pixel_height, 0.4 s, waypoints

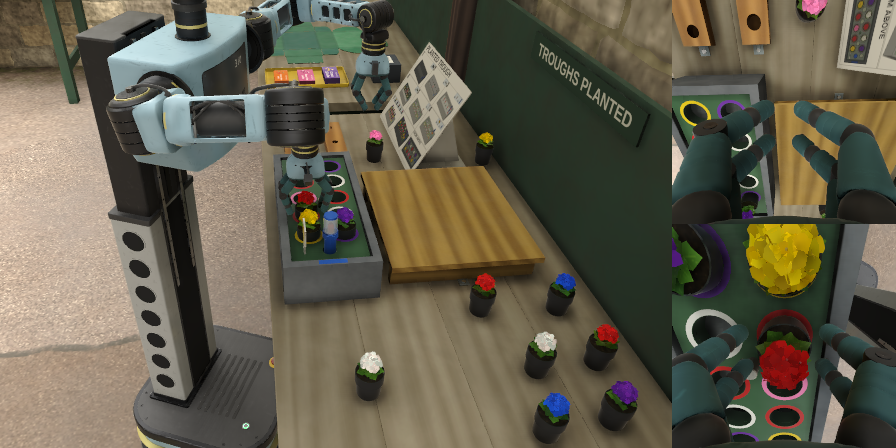R -52 731 1089, 1 100 0, -99 1 -13, 62, tips 19 -39 131, 19 39 131, -19 39 131, -19 -39 131. L 104 612 1396, 0 100 0, 100 0 10, 16, tips 18 16 131, 19 -16 131, -19 -16 131, -19 16 131. Base. Camera 862, 1 59 81, 100 -2 0

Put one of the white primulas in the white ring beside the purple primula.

R309180211500500501501i500500500m500500500r500500500 L369101250500500500501t500500500i500500500m500500500r500501500 B500500500
